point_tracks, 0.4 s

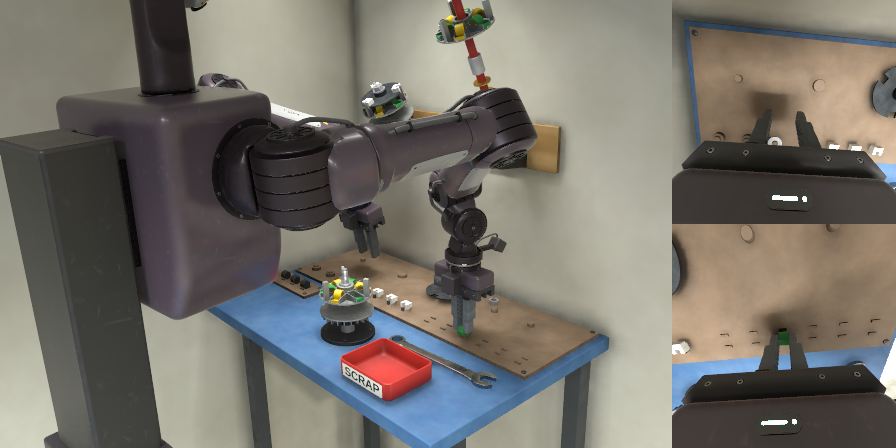R 245 193 1265, 5 95 31, 60 22 -77, 14. L 78 61 1562, 22 88 43, 62 22 -76, 34. Base. Camera 1472, -5 -95 -31
0: (462.6, 265.6, 1.228)
1: (455.6, 320.6, 1.278)
2: (468.9, 326.5, 1.252)
10: (357.6, 203.8, 1.511)
11: (375.3, 251.6, 1.542)
12: (360.4, 246.0, 1.583)
base: (0.000, 0.000, 0.000)

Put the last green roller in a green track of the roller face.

0: (459.5, 253.7, 1.222)
1: (455.0, 310.8, 1.266)
2: (463.2, 313.9, 1.252)
10: (357.5, 203.8, 1.511)
11: (375.2, 251.6, 1.542)
12: (360.4, 246.0, 1.583)
